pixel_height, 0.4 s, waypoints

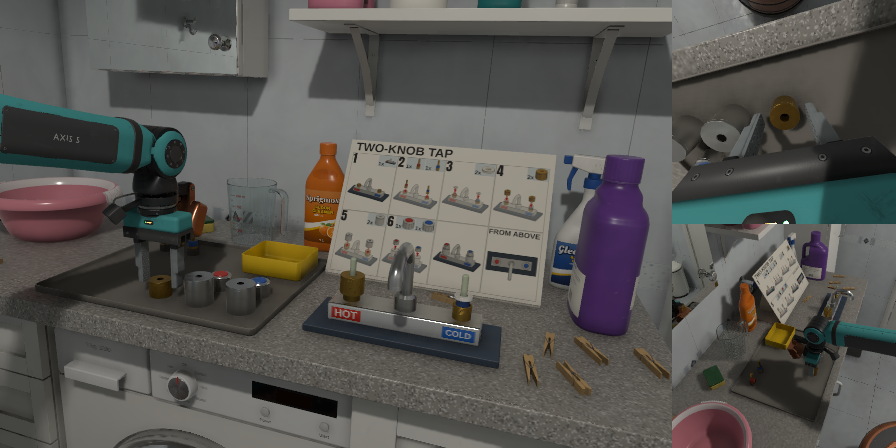R -298 344 861, 0 100 0, -95 0 32, 58. Camera 381, 1 26 97, 100 -4 0

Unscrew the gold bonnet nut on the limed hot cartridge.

R169252085500509500500
